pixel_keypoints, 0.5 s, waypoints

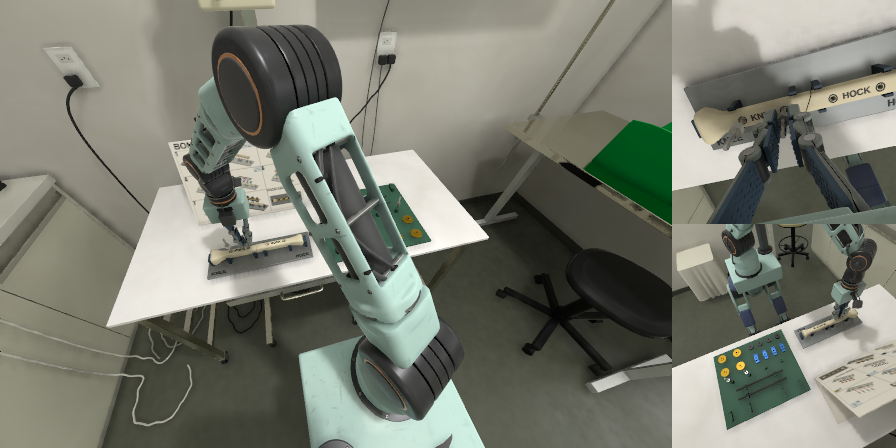R -285 51 698, -2 65 76, 97 -18 18, 12. Base. Camera 1422, 0 -65 -76

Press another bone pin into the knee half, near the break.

R396484502401525499416520502
